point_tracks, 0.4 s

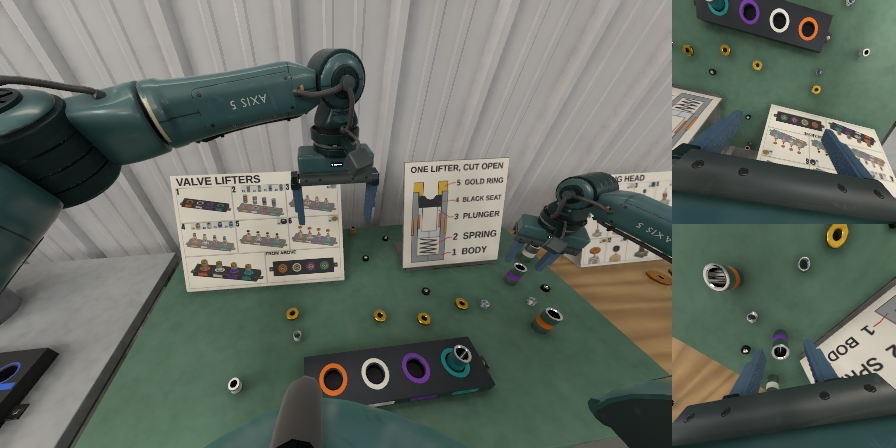R 464 92 551, 4 73 68, -89 -28 35, 53. L -2 -17 410, 0 79 62, -99 8 -10, 110. Base. Head -7 38. Camera 512, 0 -79 -62
0: (554.1, 224.9, 0.470)
1: (541.6, 265.3, 0.539)
2: (506.3, 255.3, 0.564)
10: (333.8, 148.4, 0.336)
11: (298.2, 216.1, 0.403)
12: (368.8, 211.1, 0.416)
base: (0.000, 0.000, 0.000)
head: (-0.121, 0.663)

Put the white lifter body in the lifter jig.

0: (564.3, 208.8, 0.519)
1: (553.5, 246.4, 0.589)
2: (520.5, 235.1, 0.624)
